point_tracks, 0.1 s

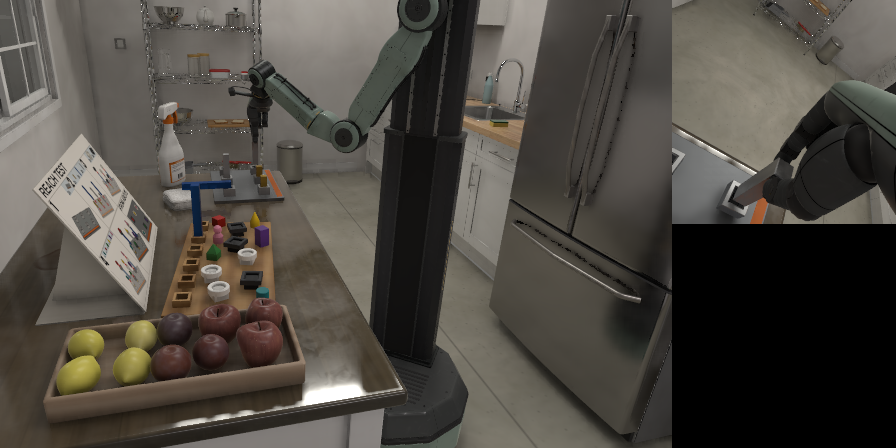R -289 -311 1745, -4 92 39, -21 -39 90, 5, tips 21 39 149, 22 72 150, 8 54 76, -14 52 67. Base. Camera 1462, 4 -92 -39
0: (253.5, 101.7, 1.698)
1: (254.5, 136.7, 1.733)
2: (254.0, 135.1, 1.756)
3: (0.021, 0.039, 0.149)
4: (0.022, 0.072, 0.150)
5: (0.008, 0.054, 0.076)
6: (-0.014, 0.052, 0.067)
base: (0.000, 0.000, 0.000)

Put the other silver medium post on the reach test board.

0: (253.5, 102.1, 1.697)
1: (254.4, 136.9, 1.735)
2: (254.0, 135.6, 1.753)
3: (0.023, 0.057, 0.143)
4: (0.025, 0.054, 0.143)
6: (-0.014, 0.052, 0.068)
